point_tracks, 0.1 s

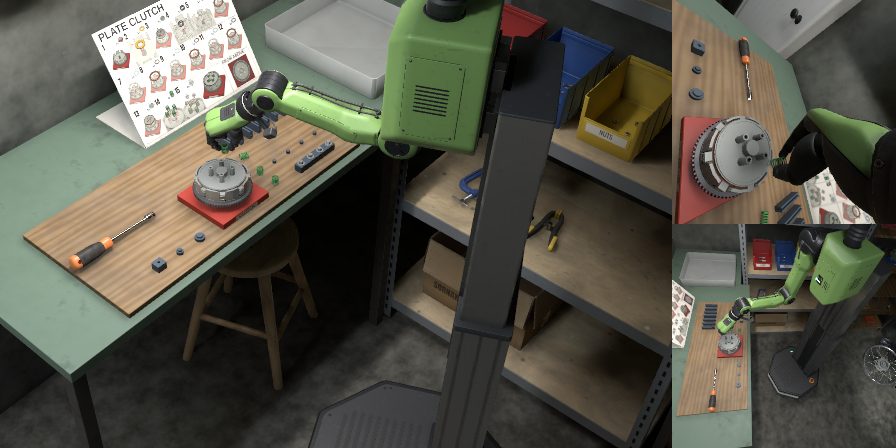R -251 -176 2094, -6 43 90, -100 2 -8, 4, tips 16 33 125, 16 60 126, 7 44 68, -10 41 60. Base. Camera 2317, 4 -73 -69
0: (220.8, 116.3, 1.986)
1: (228.9, 144.9, 2.095)
2: (218.2, 145.1, 2.093)
3: (0.016, 0.033, 0.125)
4: (0.016, 0.060, 0.126)
5: (0.007, 0.044, 0.068)
6: (-0.010, 0.041, 0.060)
base: (0.000, 0.000, 0.000)

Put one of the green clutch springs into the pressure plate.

0: (217.5, 118.4, 1.976)
1: (224.5, 147.2, 2.085)
2: (215.5, 147.5, 2.083)
3: (0.016, 0.038, 0.123)
4: (0.016, 0.055, 0.124)
